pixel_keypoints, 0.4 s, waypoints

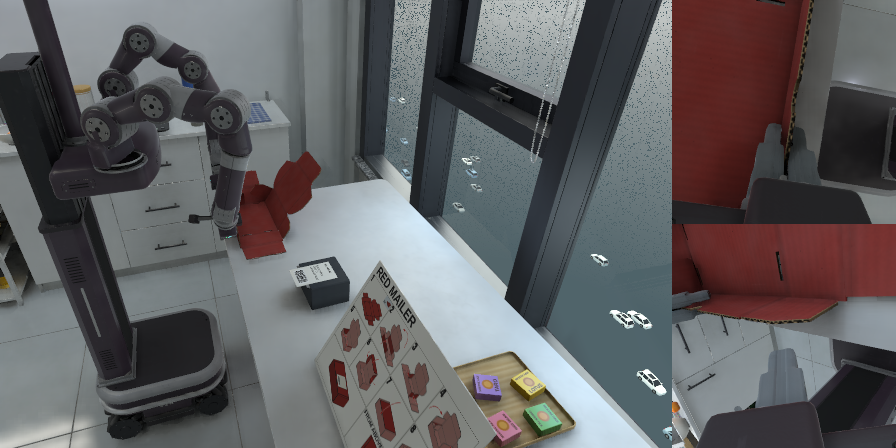R -346 19 1412, -23 25 94, 24 95 -20, 0. L -378 -56 1595, 17 98 6, -94 18 -29, 7. Base. Camera 838, 1 -85 -53

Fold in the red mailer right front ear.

R406498526404509524405517524 L387425500392476501396474499 B500500500
